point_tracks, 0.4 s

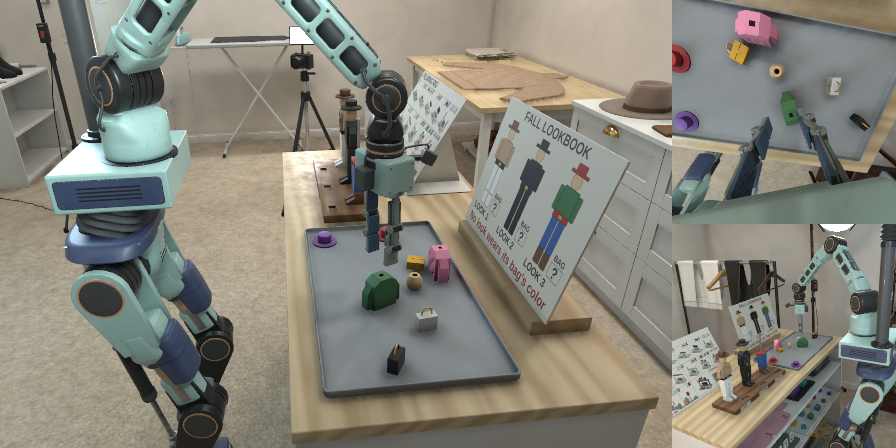R 84 42 946, 1 89 46, 51 39 -77, 46. Base. Camera 586, -2 -89 -45
0: (382.5, 185.9, 0.891)
1: (370.5, 238.7, 0.971)
2: (391.1, 253.8, 0.921)
base: (0.000, 0.000, 0.000)

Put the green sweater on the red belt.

0: (382.1, 197.9, 0.888)
1: (370.5, 250.2, 0.967)
2: (391.5, 265.7, 0.917)
